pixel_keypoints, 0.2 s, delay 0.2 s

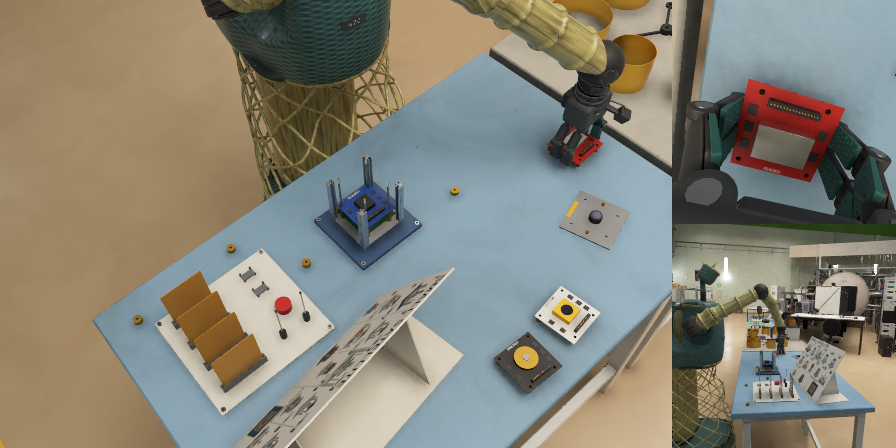R 516 -172 1478, 8 56 82, -74 58 -32, 83. Base. Camera 2056, -8 -57 -82

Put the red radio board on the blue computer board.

R750308485751352485724386487 B500500500
